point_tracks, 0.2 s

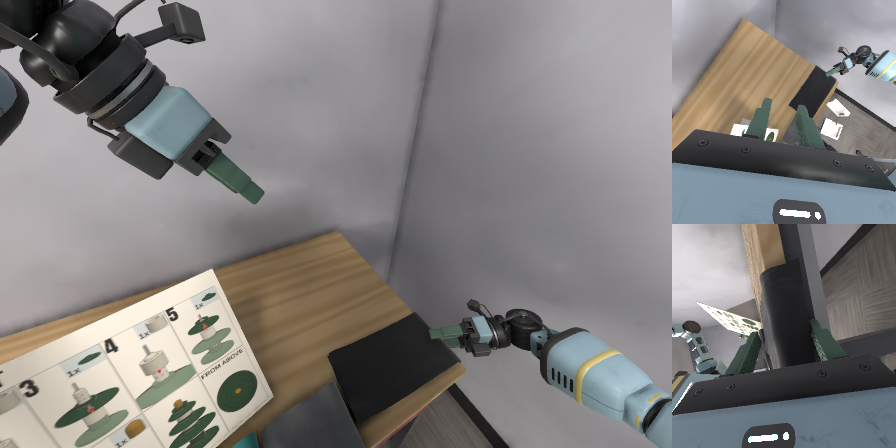R 255 299 580, -96 22 18, 28 70 66, 68. L -118 -47 282, 37 44 82, 75 38 -54, 35. Base. Head -6 34. Camera 1367, 0 -82 -57
0: (483.6, 332.7, 0.558)
1: (433.7, 332.2, 0.551)
2: (433.4, 344.3, 0.609)
10: (137.7, 102.1, 0.184)
11: (253.4, 192.6, 0.268)
12: (230.6, 180.1, 0.297)
base: (0.000, 0.000, 0.000)
head: (-0.099, 0.601)

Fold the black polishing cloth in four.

0: (484.9, 331.6, 0.559)
1: (435.2, 331.1, 0.552)
2: (434.7, 343.3, 0.610)
10: (138.1, 102.5, 0.185)
11: (253.5, 192.8, 0.268)
12: (230.7, 180.3, 0.298)
